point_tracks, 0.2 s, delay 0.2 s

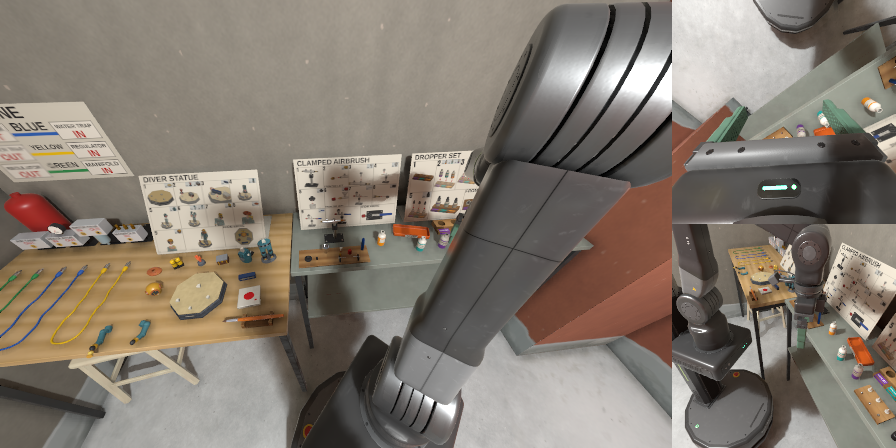R 381 59 612, 1 74 67, -90 -29 33, 110. Base. Head 36 42. Camera 681, 0 -74 -67
0: (495.2, 210.3, 0.532)
1: (501.7, 252.4, 0.591)
2: (449.1, 237.1, 0.634)
base: (0.000, 0.000, 0.000)
head: (0.636, 0.738)

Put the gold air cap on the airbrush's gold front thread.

0: (441.5, 206.1, 0.578)
1: (452.0, 243.1, 0.645)
2: (405.7, 234.2, 0.672)
